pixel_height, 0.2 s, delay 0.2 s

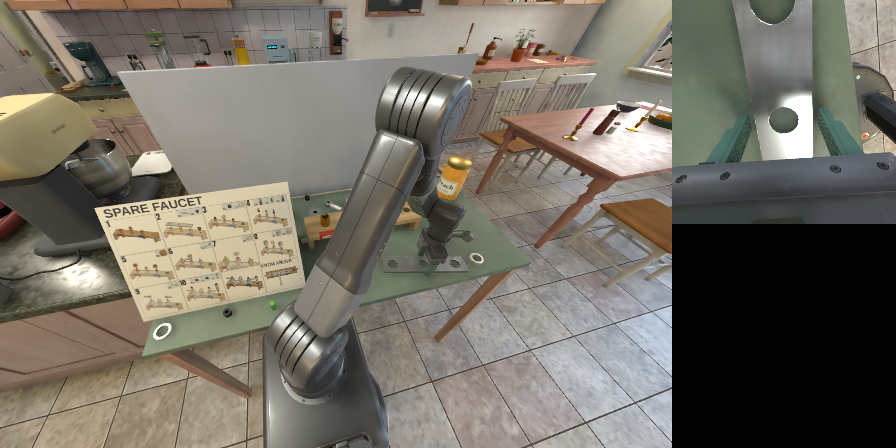R 304 645 443, 0 100 0, 1 0 -100, 72. Base. Head -14 46. Camera 662, 0 72 70, 100 0 0

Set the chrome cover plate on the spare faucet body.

R423262013500500500460 B500500500
